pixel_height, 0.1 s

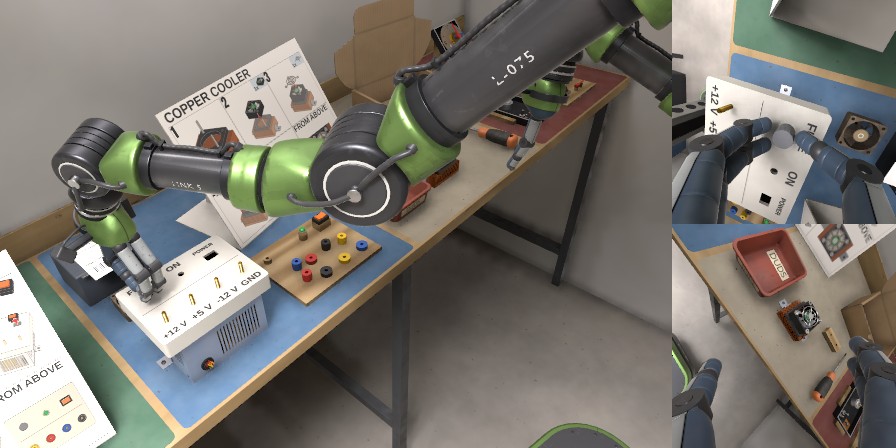R 282 531 923, -44 81 39, -21 -51 83, 126, tips 0 -75 146, 12 74 147, -12 74 147. L -335 566 578, 19 97 -13, -79 23 56, 24, tips 0 21 145, 12 -20 147, -12 -20 147. Base. Camera 703, -4 63 78, 100 7 0

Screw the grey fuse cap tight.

R499128172i500500500m500500500 L140285136500480501501t500501500i500500500m500501500 B500500500
